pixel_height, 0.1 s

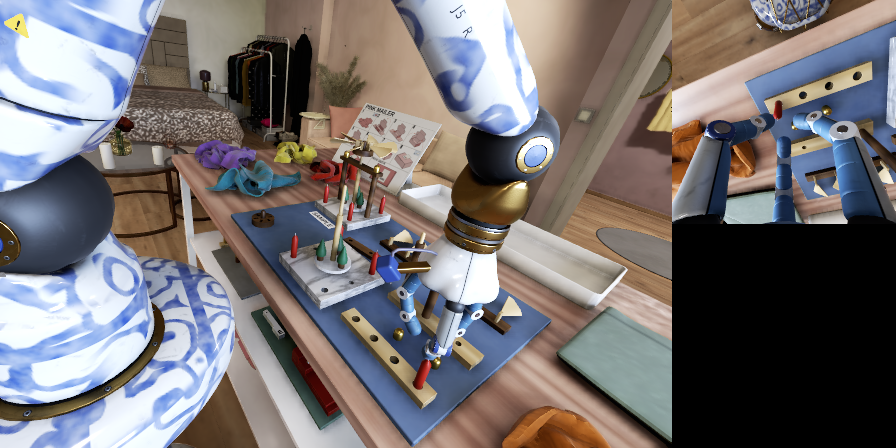R 166 295 280, 0 100 0, 26 0 97, 26, tips 0 -21 146, 18 11 146, -18 11 146. Base. Camera 408, 7 47 88, 99 -14 0

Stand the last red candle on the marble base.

R433347101499501500501t500500500i500501500m499500500
